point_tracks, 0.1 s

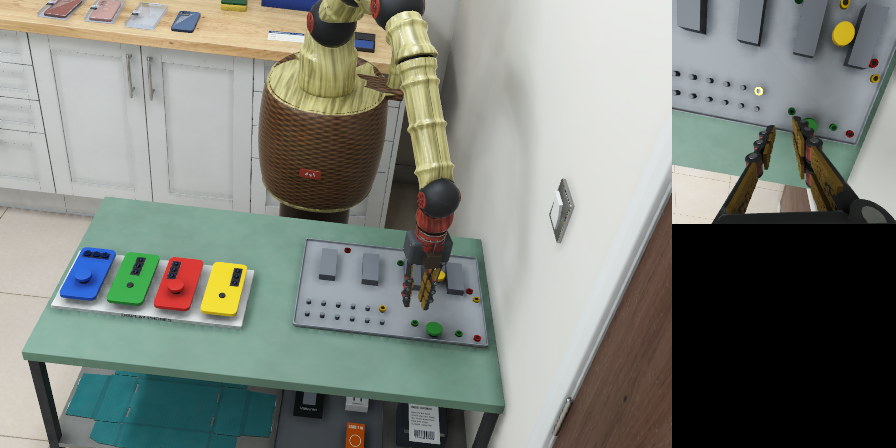R 178 164 1623, -10 78 62, 98 -3 20, 27. Base. Camera 1220, 9 -78 -62
0: (424.2, 256.1, 1.549)
1: (404.7, 297.2, 1.618)
2: (424.8, 296.0, 1.627)
base: (0.000, 0.000, 0.000)

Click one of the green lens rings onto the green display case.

0: (450.9, 261.0, 1.552)
1: (430.6, 301.9, 1.621)
2: (450.6, 300.7, 1.630)
